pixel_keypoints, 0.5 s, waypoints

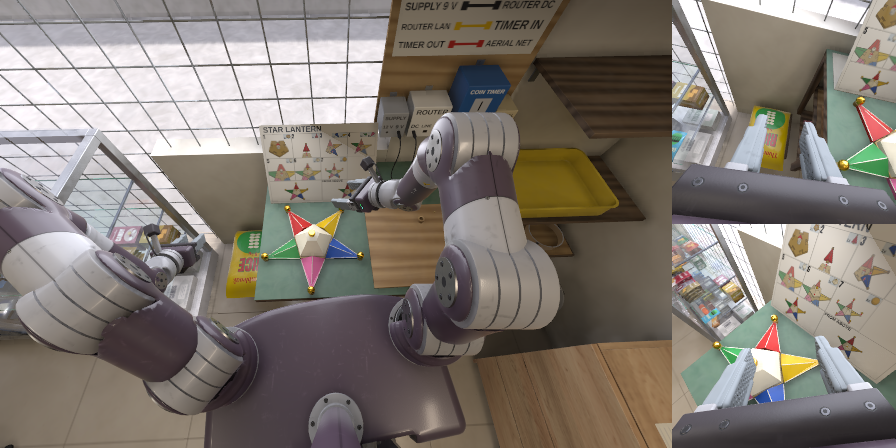R 26 -88 775, -64 -9 76, 58 -71 40, 70. L -417 46 767, -5 -36 93, 100 -6 3, 40. Base. Camera 886, 0 -50 -86

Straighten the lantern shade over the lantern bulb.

done
